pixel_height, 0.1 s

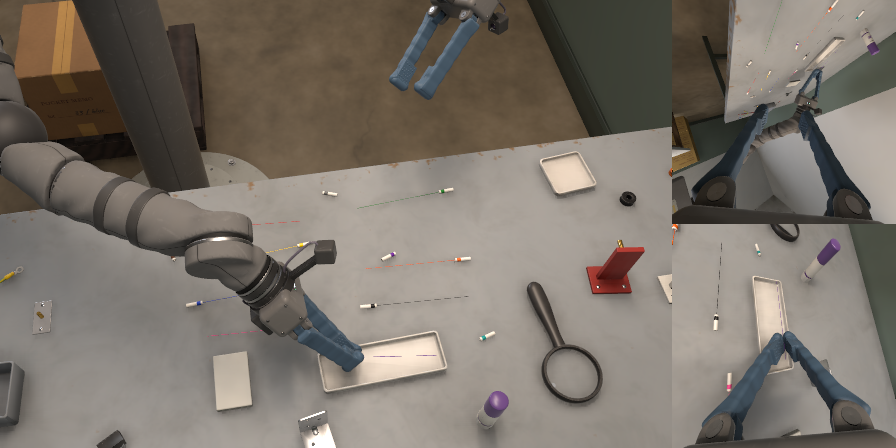R 20 878 319, 65 69 -31, 16 -53 -83, 0. L 116 726 687, -52 50 -69, 47 -51 -72, 50. Camera 926, 0 85 52, 100 0 0

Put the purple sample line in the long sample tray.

R349359033500501502500 L413081200
